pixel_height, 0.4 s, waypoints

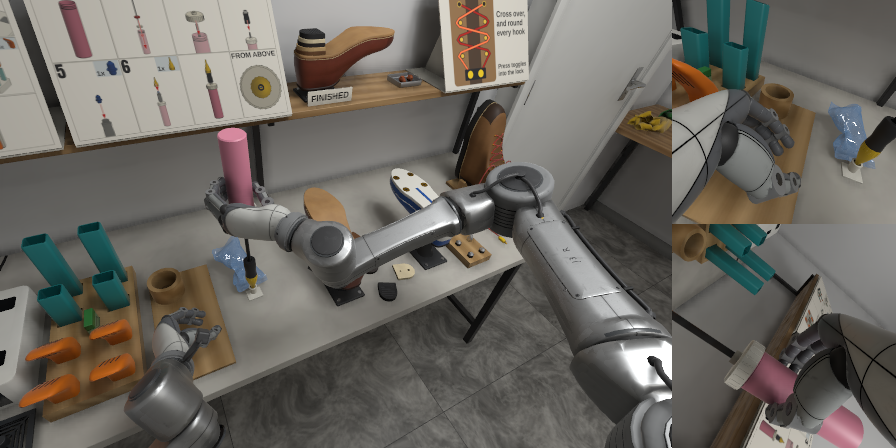R -154 399 517, -35 -2 94, -94 0 -35, 40, tips 14 20 134, 25 75 135, 6 76 135, -11 76 131. L -221 649 389, 36 66 66, 88 0 -48, 30, tips 15 -28 134, 25 -74 135, 7 -74 135, -11 -44 72. Base. Camera 713, 5 67 74, 100 -7 0

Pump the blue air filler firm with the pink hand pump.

R242222234500500500485t500533490i498483495m499490496r500495499 L206323063t500500500m500500500r500500500 B500500500
